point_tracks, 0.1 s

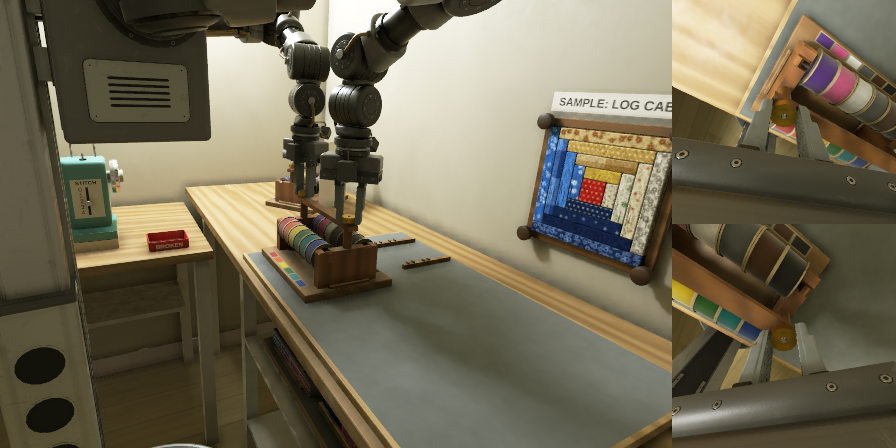R 25 -14 807, -4 95 31, 96 12 -23, 27. L -75 -79 991, -5 95 31, 71 24 -66, 27. Base. Camera 1206, 4 -95 -31
0: (351.4, 153.8, 0.771)
1: (336.4, 214.3, 0.813)
2: (359.7, 217.1, 0.802)
10: (304.6, 139.0, 0.955)
11: (310.0, 191.9, 0.976)
12: (297.1, 188.1, 1.007)
base: (0.000, 0.000, 0.000)

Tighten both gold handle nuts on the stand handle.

0: (351.7, 153.8, 0.771)
1: (341.4, 213.6, 0.819)
2: (355.2, 218.0, 0.795)
10: (304.3, 138.9, 0.955)
11: (304.7, 191.7, 0.974)
12: (301.5, 188.1, 1.009)
